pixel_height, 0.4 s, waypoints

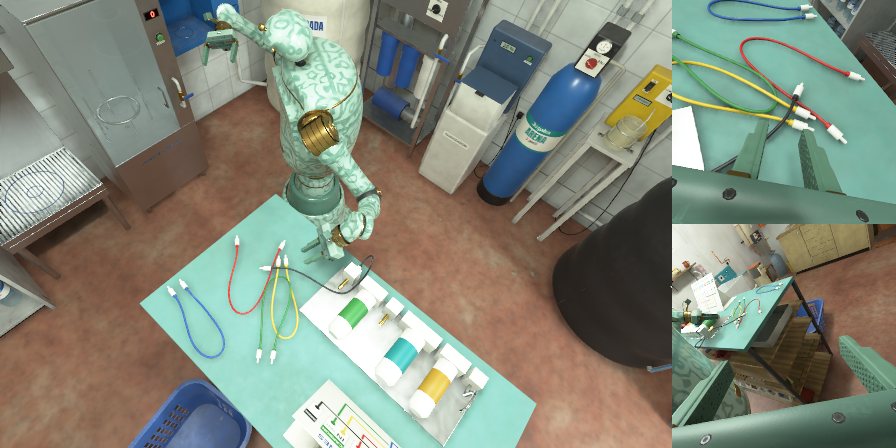R -373 944 1294, -5 31 -95, -95 29 14, 110. L 4 1086 536, -74 64 -20, -27 -1 96, 33. Base. Camera 1186, 8 85 52, 100 -9 0

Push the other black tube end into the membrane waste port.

R217059242 L275259064497524501500
